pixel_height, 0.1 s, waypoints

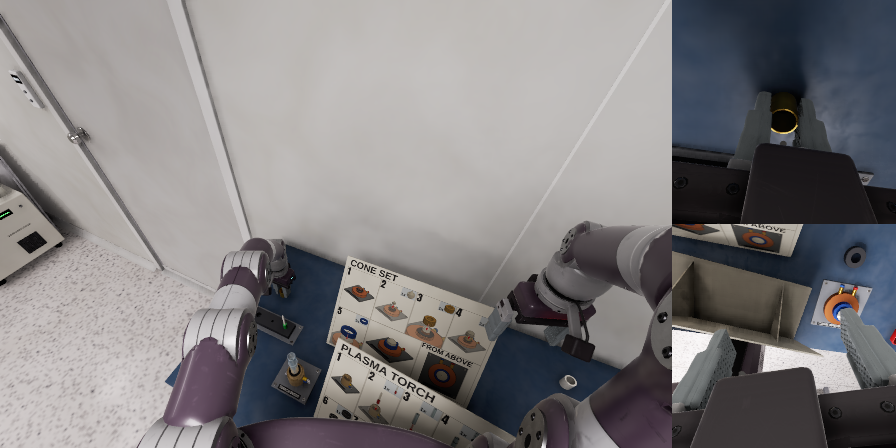R 332 510 245, 0 100 0, 100 0 -8, 94. L -185 893 583, 1 100 1, 90 0 -43, 23. Base. Camera 917, 0 70 72, 100 0 0

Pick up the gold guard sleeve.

R521332407500500500500 L281287043500500500477 B501500500
